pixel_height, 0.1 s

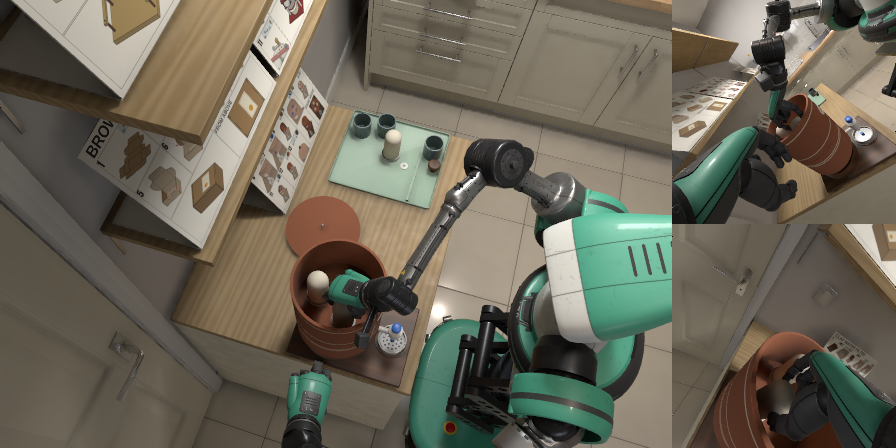R 12 1238 393, 0 100 0, -87 0 50, 29, tips 15 17 124, 15 76 125, 7 45 63, -10 43 56, -22 42 51. L -45 1168 207, -11 95 29, -24 26 -94, 24, tips 15 -27 124, 23 -67 125, 6 -66 125, -10 -40 66, -22 -40 59. Base. Camera 1556, 0 90 43, 100 0 0

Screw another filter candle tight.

R343306320501512501498t500499500i500501500m500500500r500500500l500500500 L314387388500500500499t500499500i500500500m500500500r500500500l501500499 B500500500
